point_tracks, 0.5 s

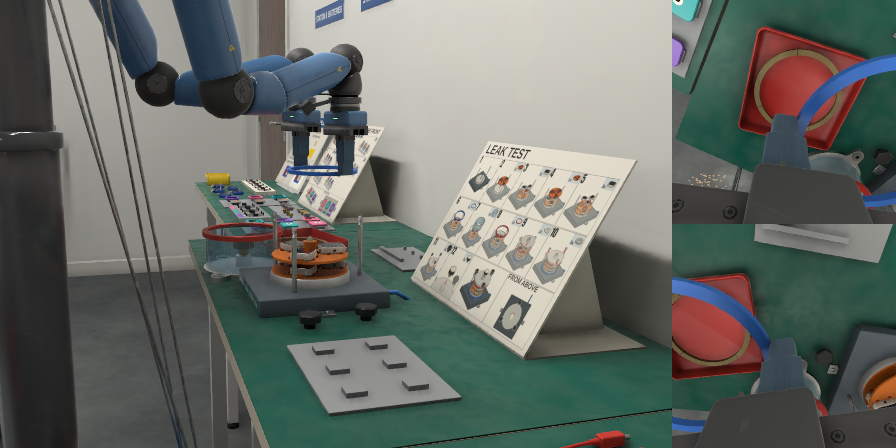R 20 -116 1475, 1 99 16, 59 12 -80, 0. L -82 -142 1613, -2 98 19, 60 16 -79, 0. Base. Camera 342, 1 -98 -18
0: (344.2, 111.5, 1.456)
1: (341.6, 168.4, 1.483)
2: (347.3, 168.9, 1.467)
10: (300.0, 109.8, 1.591)
11: (302.1, 162.4, 1.606)
12: (297.3, 161.6, 1.621)
base: (0.000, 0.000, 0.000)

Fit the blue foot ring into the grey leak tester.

0: (343.6, 111.0, 1.459)
1: (340.5, 167.5, 1.488)
2: (346.1, 168.3, 1.472)
10: (300.8, 109.3, 1.588)
11: (303.6, 162.0, 1.601)
12: (298.8, 161.4, 1.617)
base: (-0.037, -0.030, -0.075)
